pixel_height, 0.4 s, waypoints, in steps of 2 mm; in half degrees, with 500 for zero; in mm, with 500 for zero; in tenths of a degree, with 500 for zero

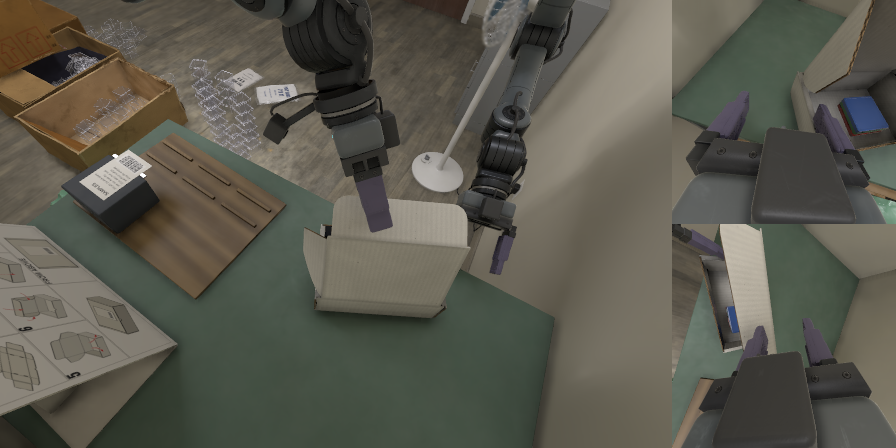R 78 334 228, 35 82 -44, 3 -49 -87, 52. L 295 521 249, -27 47 -84, -95 1 31, 94. Base. Camera 1457, 7 85 52, 100 -8 0

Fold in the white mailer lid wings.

R310219547518480500500 L465261460500500500500 B500500500
